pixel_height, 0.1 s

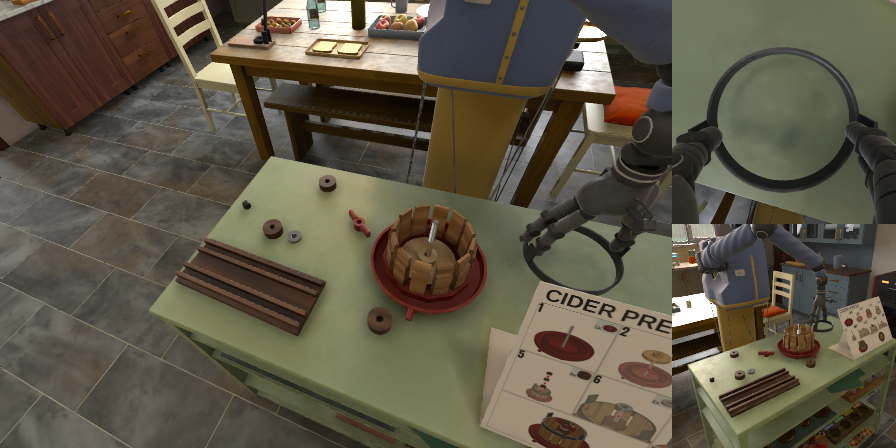R 439 563 388, 0 100 0, -100 0 10, 136, tips 0 -76 180, 15 74 183, -15 90 178. Camera 652, -7 77 64, 100 9 0

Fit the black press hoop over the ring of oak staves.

R580226137500505500517t500457479i500559465m500499500
